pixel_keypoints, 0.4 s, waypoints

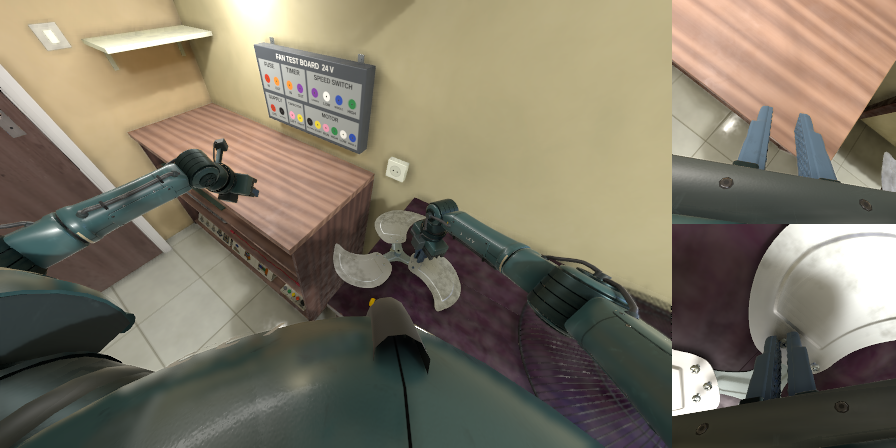R 270 108 737, -1 66 75, 30 72 -63, 8. L -250 -93 660, 12 8 99, 98 15 -13, 23. Base. Head 11 49. Camera 1395, 0 -66 -75

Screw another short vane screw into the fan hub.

R593512500582545495581550505 L389434500 B500500500 E500499
